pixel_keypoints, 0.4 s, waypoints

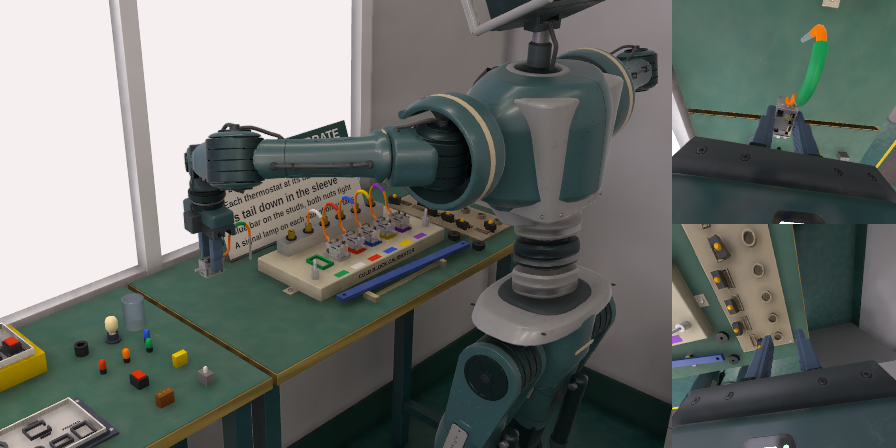R 372 -138 2024, 0 91 42, 70 -30 64, 31. L -240 73 1629, 0 91 42, 63 33 -71, 24. Base. Camera 849, 0 -91 -42

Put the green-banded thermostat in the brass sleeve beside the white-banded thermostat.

R656342500 L389449506391540505393529506
